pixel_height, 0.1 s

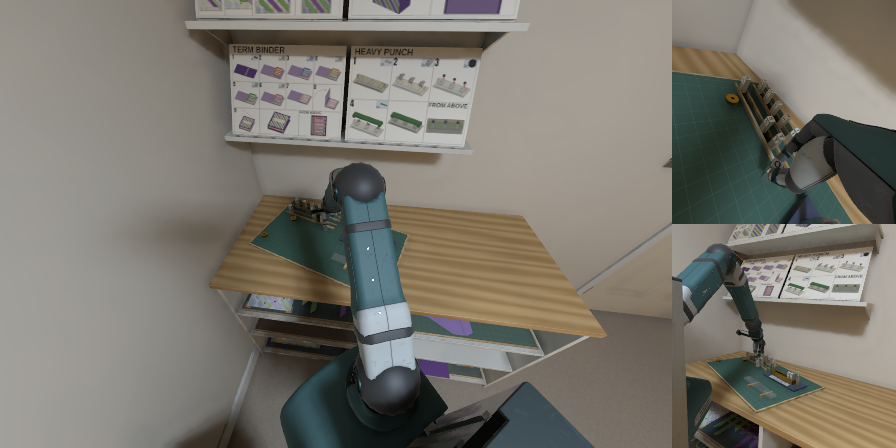R -50 683 734, -9 100 0, -7 0 100, 4, tips 15 33 124, 16 59 126, 7 45 63. Base. Head -30 43. Camera 770, 0 69 73, 100 0 0

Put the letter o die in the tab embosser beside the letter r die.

R328214129500504501497t501510497i502489497m500500500
